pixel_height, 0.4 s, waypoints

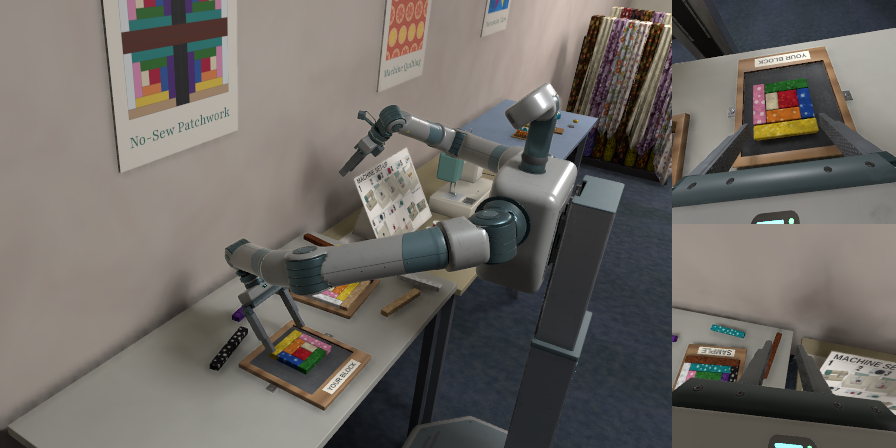R 92 793 1956, -50 82 28, 49 0 87, 45. L -70 1058 1360, 52 79 -33, -53 0 -85, 128. Base. Camera 1106, 3 46 89, 100 -7 0

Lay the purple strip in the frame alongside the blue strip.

R346169313 L266307081525494544500 B500500500
